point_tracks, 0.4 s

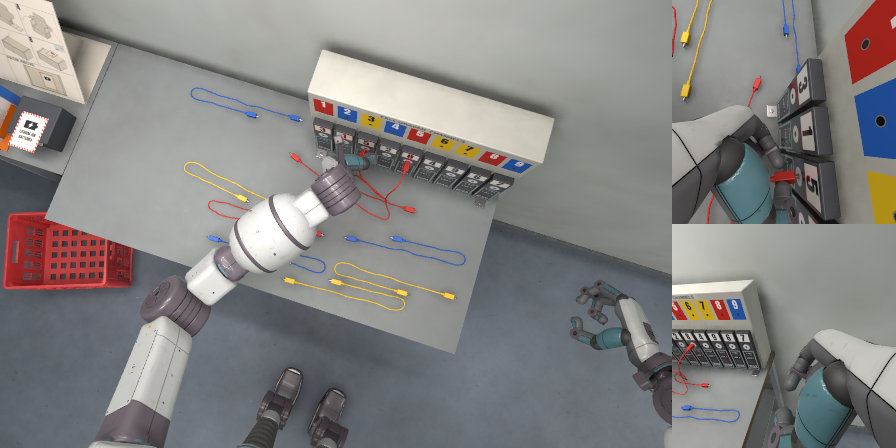R 507 183 1003, -56 -5 83, 38 -90 21, 13, tips 24 34 133, 26 82 135, 9 54 93. L 71 -169 1201, 70 -33 64, 69 5 -72, 9, tips 23 -37 133, 26 -79 135, 9 -54 91. Base. Camera 1286, -1 -15 -99
0: (635.4, 321.4, 0.904)
1: (571.8, 316.5, 1.000)
2: (576.1, 301.7, 1.007)
3: (0.024, 0.034, 0.133)
4: (0.026, 0.082, 0.135)
5: (0.009, 0.054, 0.093)
10: (329.7, 168.5, 1.125)
11: (367.2, 156.1, 1.191)
12: (358.8, 156.7, 1.212)
13: (0.023, -0.037, 0.133)
14: (0.026, -0.079, 0.135)
15: (0.009, -0.054, 0.091)
base: (0.000, 0.000, 0.000)

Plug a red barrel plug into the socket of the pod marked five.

0: (635.6, 321.4, 0.903)
1: (571.9, 316.4, 0.999)
2: (576.2, 301.6, 1.006)
5: (0.009, 0.054, 0.092)
10: (329.5, 169.4, 1.124)
11: (366.7, 156.6, 1.191)
12: (358.8, 157.1, 1.211)
13: (0.024, -0.039, 0.133)
14: (0.026, -0.078, 0.135)
15: (0.009, -0.054, 0.093)
